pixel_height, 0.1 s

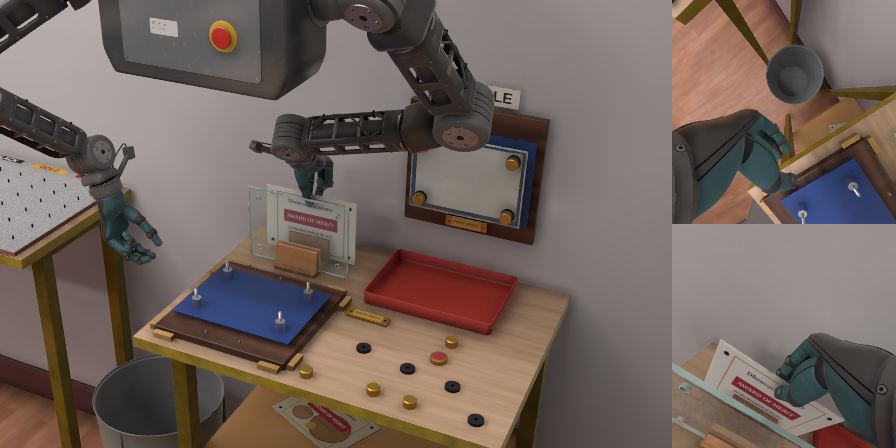R -40 882 1751, 3 100 6, 42 -7 90, 0, tips 15 40 124, 25 52 126, 6 53 125, -10 40 65. L -360 931 1619, 78 50 -37, 46 -86 -20, 30, tips 15 -24 125, 24 -69 125, 6 -70 126, -10 -40 66. Base. Camera 1025, 1 47 88, 100 -1 0

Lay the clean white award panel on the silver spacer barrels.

R310197145t506543475i493478489m498483489r500500498 L151247094500500500499t500500500i500501501r500500500 B500500500
